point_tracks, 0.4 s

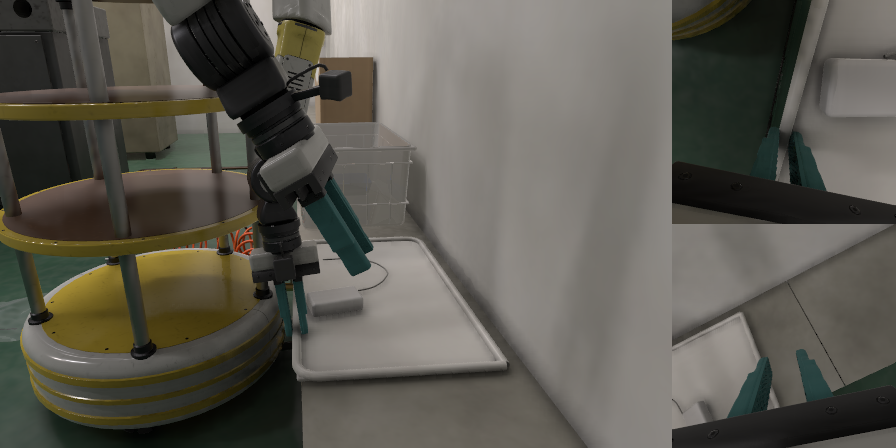R 25 33 516, 51 81 29, -14 41 -90, 32. L -69 178 789, 14 97 22, 99 -15 4, 14. Camera 450, -1 -94 -33
0: (300.8, 162.6, 0.481)
1: (359.2, 241.9, 0.539)
2: (354.9, 263.4, 0.492)
10: (284.3, 259.7, 0.762)
11: (305.2, 323.7, 0.789)
12: (285.6, 326.8, 0.788)

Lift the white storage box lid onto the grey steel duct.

0: (300.6, 162.6, 0.481)
1: (359.1, 241.9, 0.539)
2: (354.8, 263.5, 0.492)
10: (284.4, 261.6, 0.764)
11: (310.7, 324.3, 0.792)
12: (280.9, 329.2, 0.790)
